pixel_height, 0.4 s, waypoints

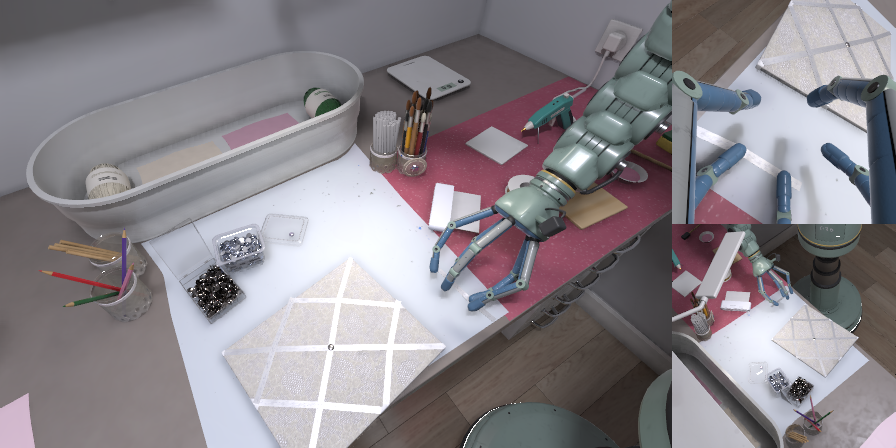R 184 530 294, -62 67 -41, -35 23 91, 76, tips 0 -45 192, 42 -14 191, 26 35 192, -26 36 192, -42 -14 191. Camera 567, -3 77 64, 100 4 0

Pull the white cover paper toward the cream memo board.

R467296034500501500502t500500500i500500500m500500500r498502501l492498501
